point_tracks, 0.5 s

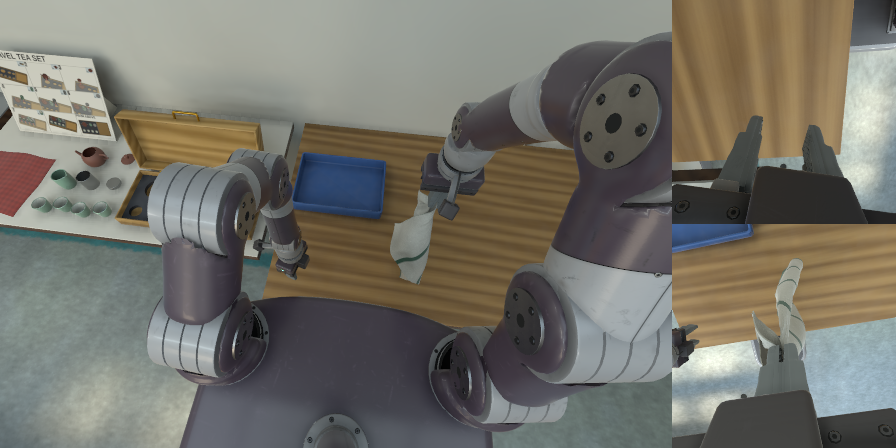R 199 -49 655, 0 37 93, 99 12 -5, 3. L -120 133 975, 0 46 89, -39 82 -42, 40. Base. Head 8 62. Camera 1020, 0 -47 -88
0: (454.9, 166.4, 0.544)
1: (428.8, 197.7, 0.656)
2: (440.1, 199.0, 0.655)
10: (290.0, 252.1, 0.869)
11: (290.4, 276.4, 0.962)
12: (299.2, 258.7, 0.988)
base: (0.000, 0.000, 0.000)
head: (0.141, 1.082)

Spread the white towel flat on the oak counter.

0: (456.6, 164.0, 0.543)
1: (431.2, 197.7, 0.653)
2: (440.6, 195.5, 0.655)
10: (289.9, 252.1, 0.869)
11: (290.4, 276.4, 0.963)
12: (299.2, 258.7, 0.988)
